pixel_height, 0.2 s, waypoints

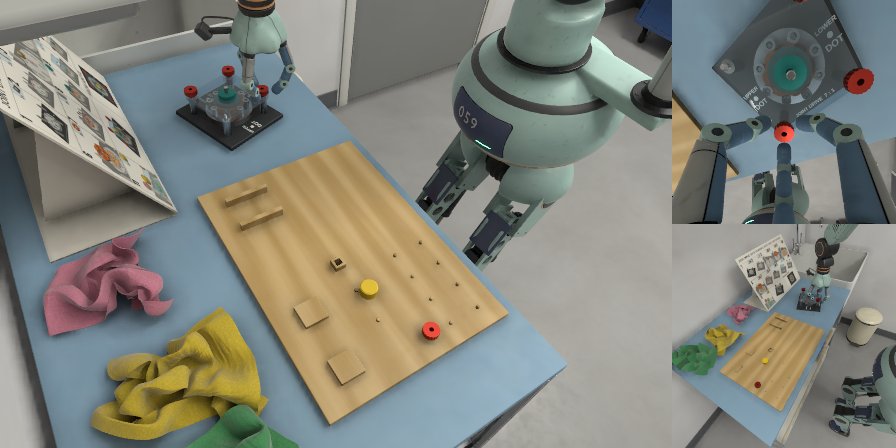R -106 540 768, 0 100 0, 33 0 94, 34, tips 0 -25 146, 21 12 146, -21 13 147. Base. Camera 606, 4 77 64, 100 -6 0

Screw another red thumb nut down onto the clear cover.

R261086067500454500500t500500500i500500500m500500500 B500500500
